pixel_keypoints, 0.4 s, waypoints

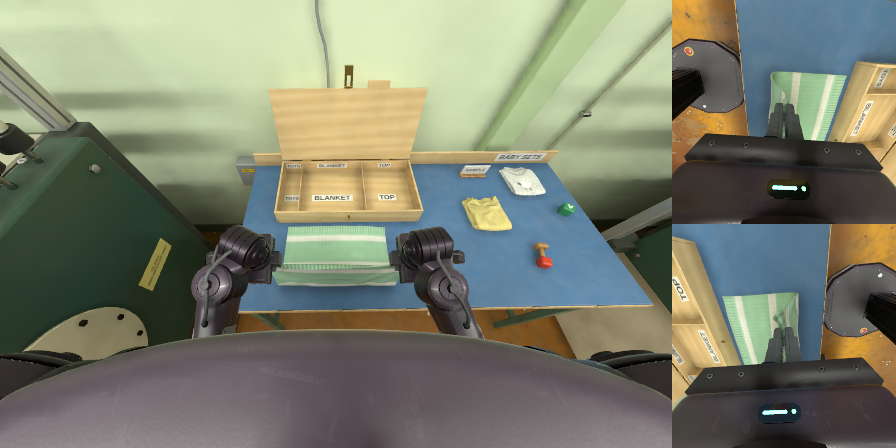R 173 114 615, 0 35 94, 1 94 -35, 4. L -176 116 615, 0 35 94, -1 -94 35, 4. Base. Head 0 57. Camera 785, 0 -54 -84

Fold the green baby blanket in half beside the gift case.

R573525540559539530560547535 L425526540438540531437548536 B500500500
